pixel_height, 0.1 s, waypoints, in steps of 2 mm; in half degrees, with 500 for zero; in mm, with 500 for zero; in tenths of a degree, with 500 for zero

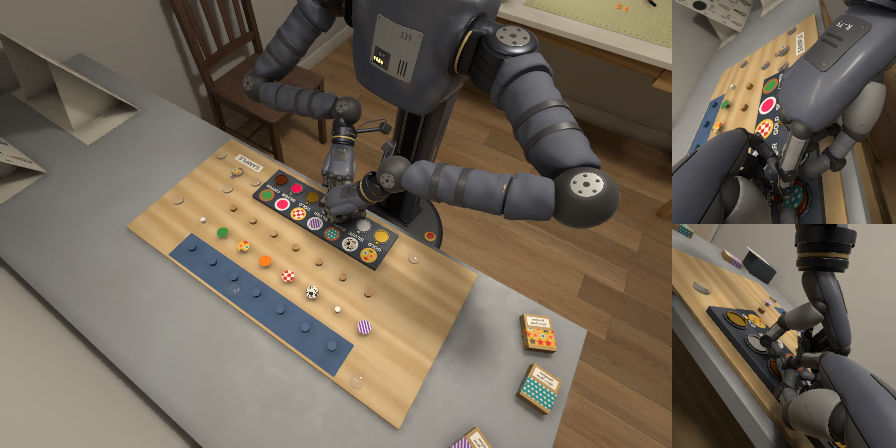R 21 747 564, -5 94 -34, -14 -34 -93, 0, tips 33 78 94, 29 110 121, 5 41 64, -10 37 58, -22 37 55. L 21 734 500, 0 100 0, 99 0 -17, 23, tips 16 -20 106, 17 -72 108, 6 -43 74, -10 -41 65, -21 -39 59. Base. Camera 1582, 0 84 54, 100 -1 0

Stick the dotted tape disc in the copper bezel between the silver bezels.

R342197418501500499500t500500500i500500500m500500501r500500501l501500501 L342215424500500501498t501498500i500500500m500500499r500501500l500500500 B500500500
